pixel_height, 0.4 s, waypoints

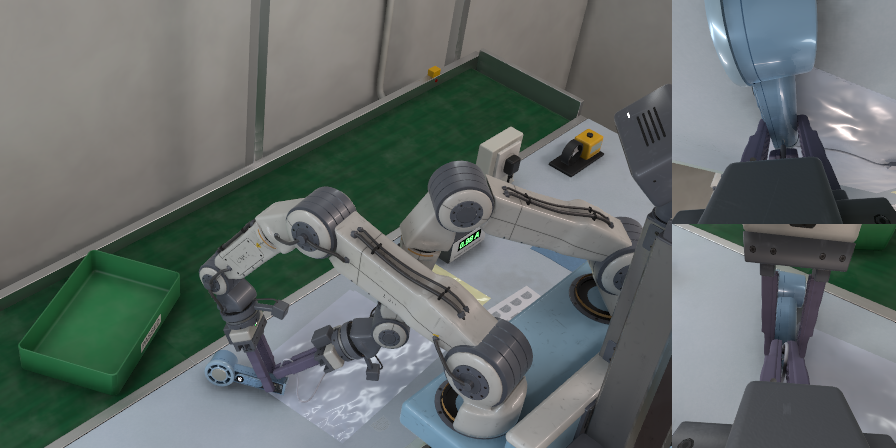R 20 1440 1324, -76 64 10, 22 12 97, 5. L 2 1469 1327, 40 90 -20, 22 11 97, 28. Camera 1498, 5 63 77, 100 -8 0

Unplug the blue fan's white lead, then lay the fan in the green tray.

R282361079500500502495 L269380023501500502490
